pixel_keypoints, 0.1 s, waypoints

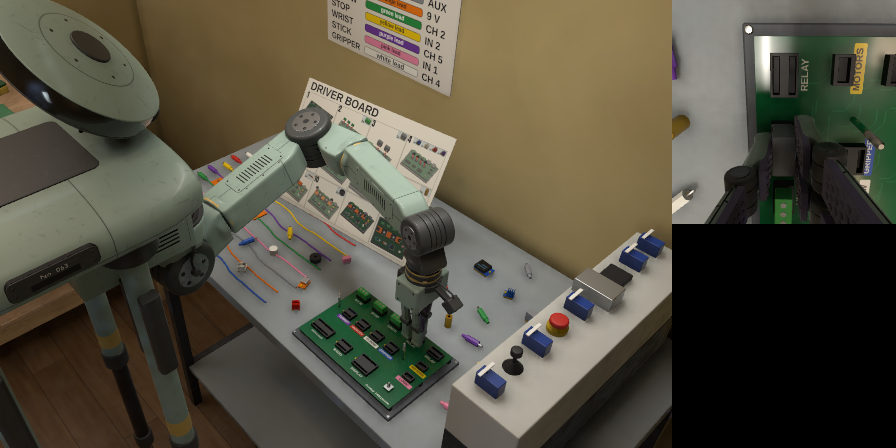R 154 202 1244, 1 77 63, -75 43 -51, 14. Base. Camera 995, 0 -77 -63

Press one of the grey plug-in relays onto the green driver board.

R584589500585651498575662501 B500499500
